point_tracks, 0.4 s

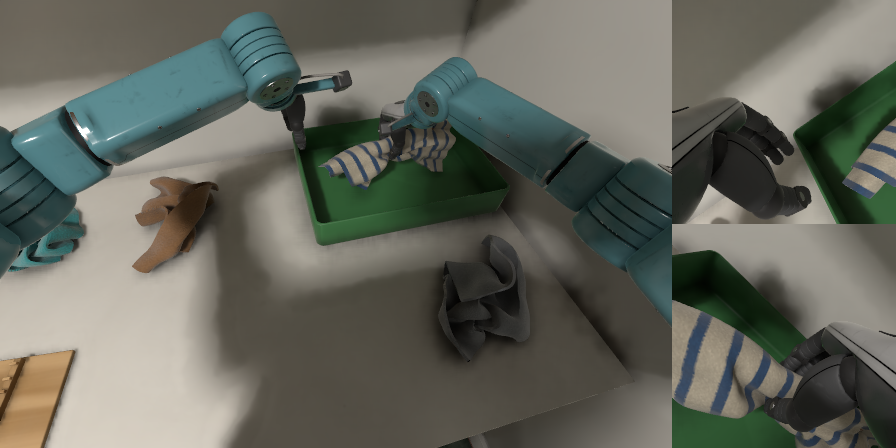R 114 -155 678, -1 59 81, -25 -78 57, 11, tips 14 35 124, 22 60 124, 4 62 125. L -66 -163 571, 14 52 84, 25 80 -54, 37, tips 15 -21 124, 21 -73 126, 4 -73 125. Base. Head 0 52. Camera 520, 0 -62 -78
0: (398.9, 97.2, 0.581)
1: (391.8, 153.8, 0.669)
2: (386.7, 144.1, 0.687)
3: (0.014, 0.035, 0.124)
4: (0.022, 0.060, 0.124)
5: (0.004, 0.062, 0.125)
10: (278.3, 67.6, 0.470)
11: (300.7, 141.6, 0.555)
12: (294.5, 120.6, 0.586)
13: (0.015, -0.021, 0.124)
14: (0.021, -0.073, 0.126)
15: (0.004, -0.073, 0.125)
base: (0.000, 0.000, 0.000)
head: (0.000, 0.901)

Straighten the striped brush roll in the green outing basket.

0: (399.5, 84.9, 0.569)
1: (391.0, 141.9, 0.662)
2: (387.6, 135.7, 0.673)
3: (0.018, 0.058, 0.114)
4: (0.020, 0.045, 0.119)
5: (0.005, 0.056, 0.122)
10: (278.3, 67.4, 0.470)
11: (300.8, 141.5, 0.555)
12: (294.5, 120.4, 0.586)
13: (0.015, -0.020, 0.124)
14: (0.021, -0.073, 0.125)
